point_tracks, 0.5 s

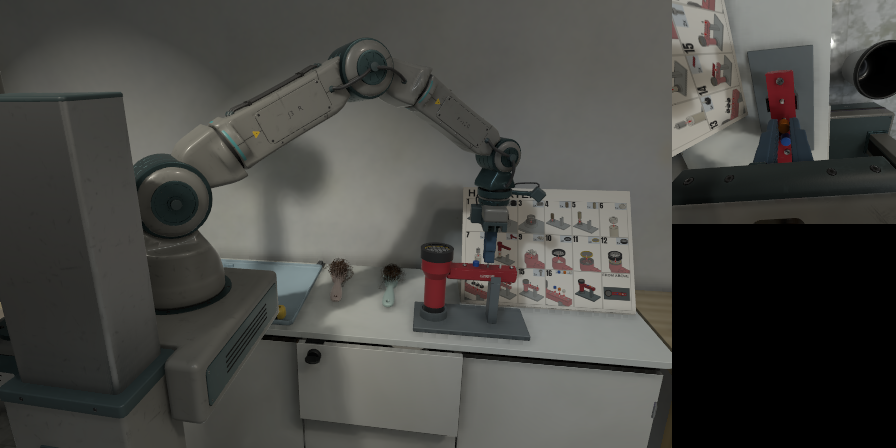R 337 69 1037, 2 95 31, -19 31 -93, 13. Base. Camera 557, -2 -95 -31
0: (492.5, 201.8, 1.000)
1: (487.0, 251.6, 1.052)
2: (488.7, 257.1, 1.022)
base: (0.000, 0.000, 0.000)

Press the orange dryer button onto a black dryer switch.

0: (492.0, 208.1, 1.004)
1: (486.7, 257.9, 1.054)
2: (488.0, 262.5, 1.029)
